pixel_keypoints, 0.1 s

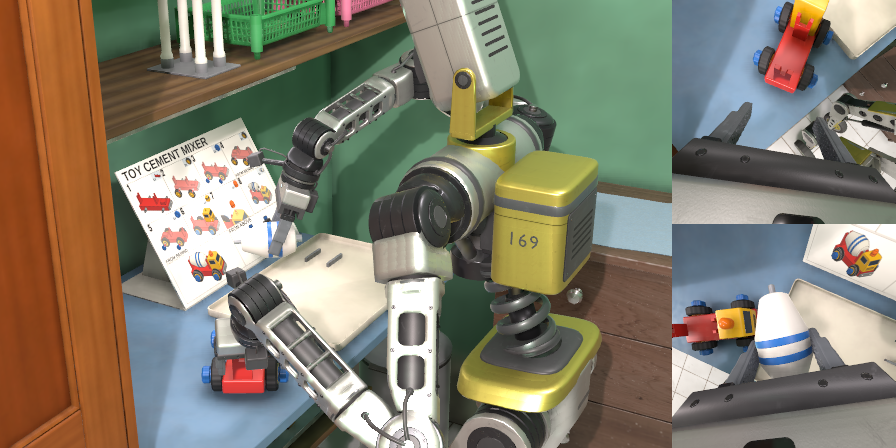R -114 30 1853, -36 88 32, -10 -38 92, 64. L -129 216 1553, -9 53 85, 99 -7 15, 86. Base. Camera 913, -1 -92 -38

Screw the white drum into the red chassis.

R456442492438542491430519485 L418656500 B500500500
